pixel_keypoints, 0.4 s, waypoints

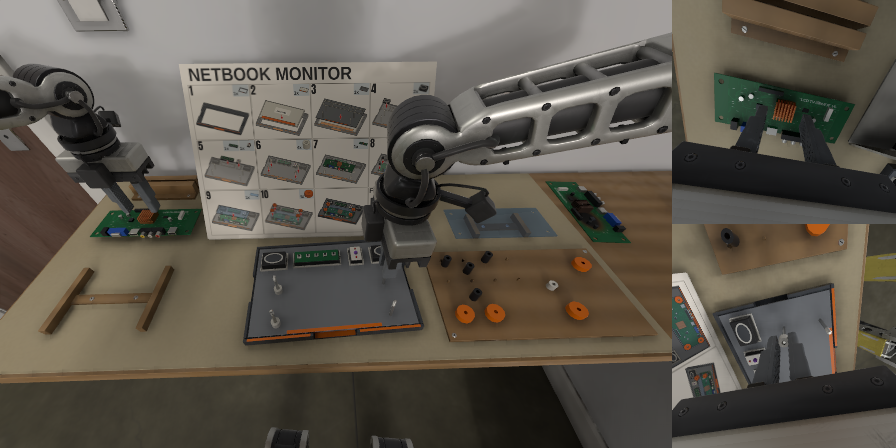R 79 62 402, 0 68 73, 8 73 -68, 12. L -377 -36 511, 0 68 73, 100 -2 2, 41. Base. Head 4 47. Camera 1256, 0 -68 -73

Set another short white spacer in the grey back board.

R561502576546566555549589565 L264388501 B500500500
